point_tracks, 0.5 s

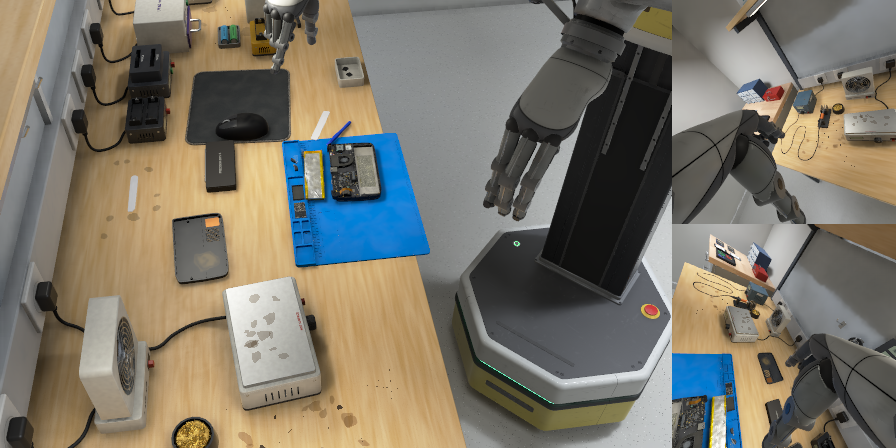R -73 -302 1255, -4 73 69, -57 55 -61, 71, tips 9 -10 133, 17 108 136, 6 47 81, -11 43 71. L 219 -62 831, 1 68 73, 61 -58 53, 104, tips 9 10 133, 25 -112 135, 6 -113 135, -11 -113 131. Camera 1001, -1 -68 -73
0: (293.8, -13.2, 1.173)
1: (309.0, 41.6, 1.283)
2: (277.6, 62.3, 1.227)
3: (0.009, -0.010, 0.133)
4: (0.017, 0.108, 0.136)
5: (0.006, 0.047, 0.081)
6: (-0.011, 0.043, 0.071)
10: (543.6, 85.0, 0.743)
11: (546.9, 141.9, 0.864)
12: (496.7, 199.6, 0.798)
13: (0.009, 0.010, 0.133)
14: (0.025, -0.112, 0.135)
15: (0.006, -0.113, 0.135)
16: (-0.011, -0.113, 0.131)

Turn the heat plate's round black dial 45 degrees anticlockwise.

0: (292.8, 12.5, 1.188)
1: (292.4, 72.6, 1.289)
2: (268.0, 86.0, 1.215)
4: (0.017, 0.112, 0.134)
5: (0.007, 0.047, 0.081)
6: (-0.011, 0.043, 0.072)
10: (543.6, 85.0, 0.743)
11: (546.8, 141.9, 0.864)
12: (496.7, 199.6, 0.798)
